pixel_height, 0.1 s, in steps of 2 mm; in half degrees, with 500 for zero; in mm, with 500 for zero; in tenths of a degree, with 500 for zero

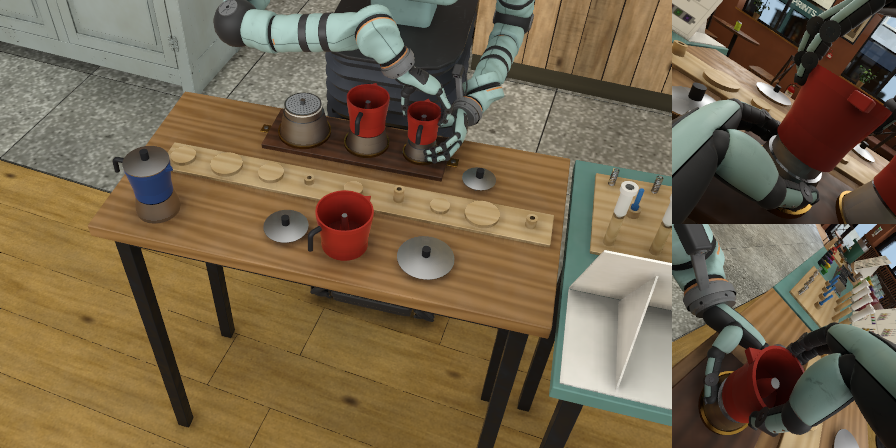R 159 878 1124, 0 100 -1, 96 -1 -29, 56, tips 13 7 104, 17 76 105, 3 75 105. L 164 951 1125, -93 20 -29, -30 0 95, 52, tips 13 -7 105, 18 -71 105, 3 -74 105. Base. Camera 1788, -1 73 69, 100 1 0

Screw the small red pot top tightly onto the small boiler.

R422117451500500500485t502531493i500479499m500489499 L422142418500500500485t500469493i499519497m500511498 B500500500
